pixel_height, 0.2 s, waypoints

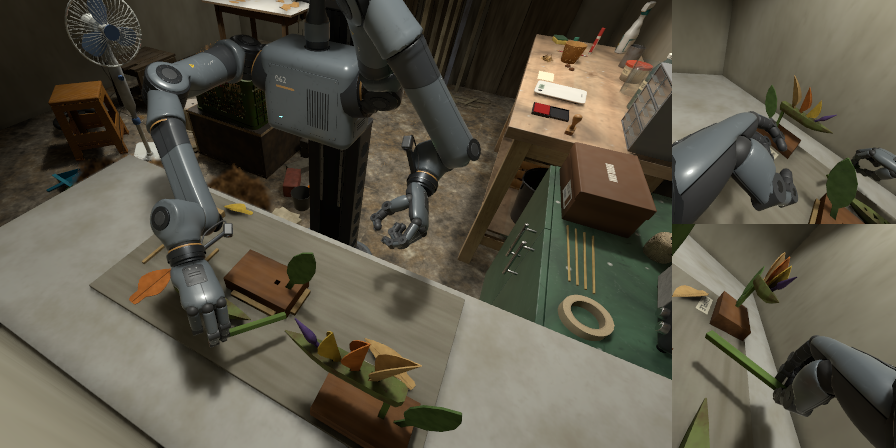R -195 581 289, 7 91 -41, 52 -38 -77, 6, tips 17 37 123, 25 59 125, 6 59 124, -13 42 57. L 106 488 452, -80 52 -31, -38 -2 93, 14, tips 17 -25 108, 26 -67 109, 6 -44 75, -13 -40 66. Base. Camera 691, 3 71 70, 100 -4 0

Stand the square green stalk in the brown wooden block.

R219321127483476502494t502516494i499491497m500493497r500499500 L378236202500500500501t500500500i500500500m500500500r500500500 B500500500
